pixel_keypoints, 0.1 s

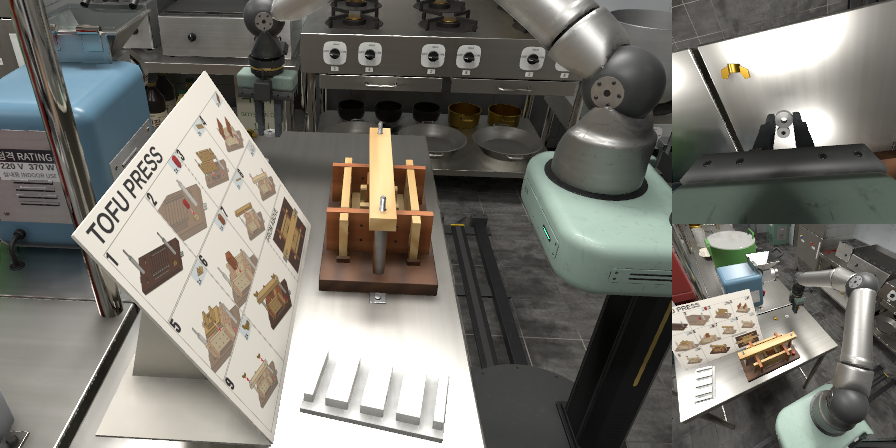R -136 -195 1143, -2 84 55, 99 10 -12, 24. Camera 522, 1 -84 -55

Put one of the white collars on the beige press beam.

R445254463442343464452345466
